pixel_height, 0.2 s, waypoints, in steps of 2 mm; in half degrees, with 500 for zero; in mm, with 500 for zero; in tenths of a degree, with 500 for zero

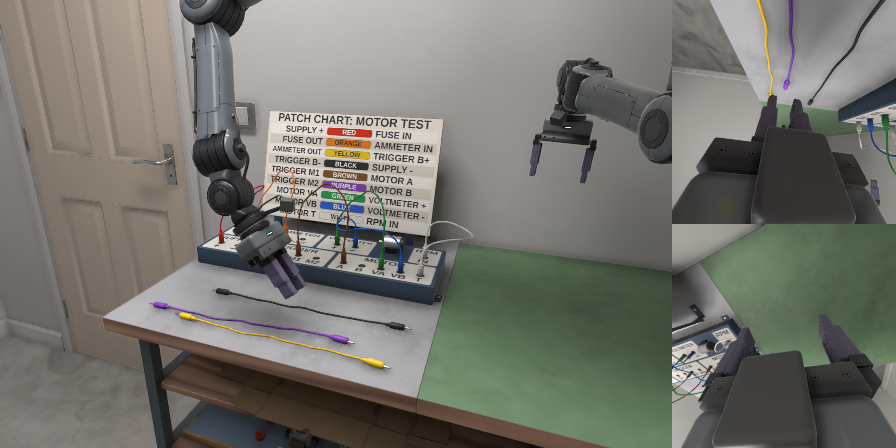R 510 231 979, -2 100 1, 86 2 -51, 94. L -78 396 731, 56 78 -28, 44 0 90, 21. Base. Camera 1353, 0 34 94, 100 -1 0

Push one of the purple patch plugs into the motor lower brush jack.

R557173560500501499500 L313301469495486487500 B500500500
